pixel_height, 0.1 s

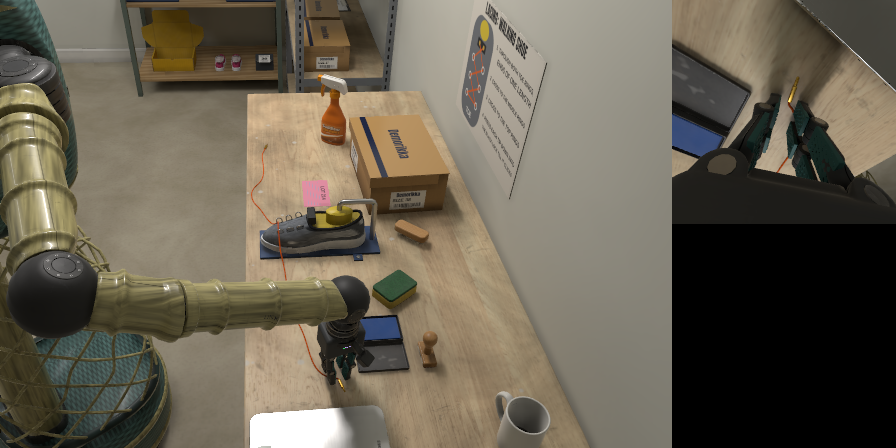R 37 1011 767, -4 99 10, -92 0 -40, 20. Base. Camera 1032, 2 63 77, 100 -4 0

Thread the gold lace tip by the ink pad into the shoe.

R335367020500500500500 B500500500
